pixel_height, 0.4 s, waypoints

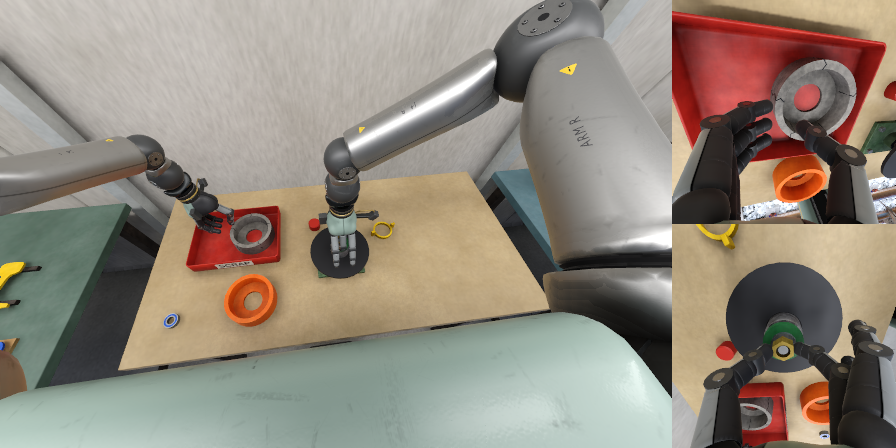R 14 590 339, 0 100 1, 14 1 -99, 22, tips 0 -21 145, 23 79 145, 0 18 147, -23 77 145. L -375 631 423, 22 98 2, 97 -22 12, 27, tips 0 23 145, 23 -21 147, 0 -21 147, -23 -21 146. Base. Head -7 56. Camera 739, 0 83 55, 100 0 0

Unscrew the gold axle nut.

R339240149500536500521t500488500i500514492m500512499r500516492 L223222109500500500501t500500500i500501500m500500500r500500500 B500500500 E500500
